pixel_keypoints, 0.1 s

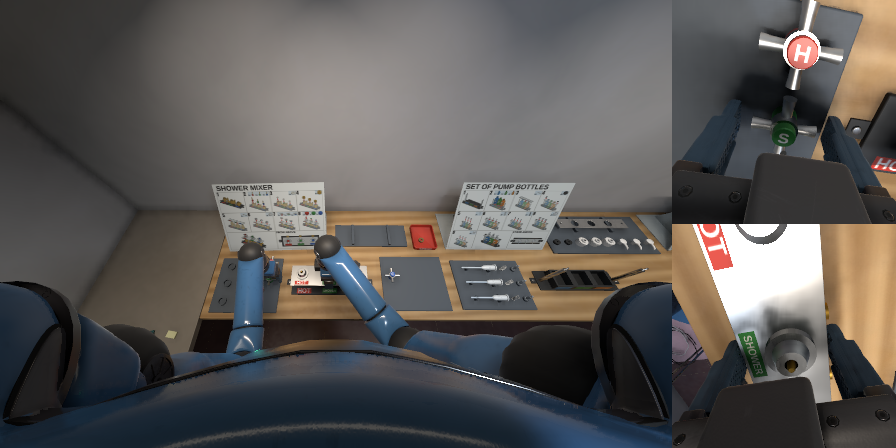R -25 188 824, 0 54 84, 0 -84 54, 76. L -265 216 887, 0 55 84, 100 1 0, 78. Base. Head 0 57. Camera 890, 0 -54 -84

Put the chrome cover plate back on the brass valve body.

R491556506492591511493561500 L424562500445580500420579500 B500500500
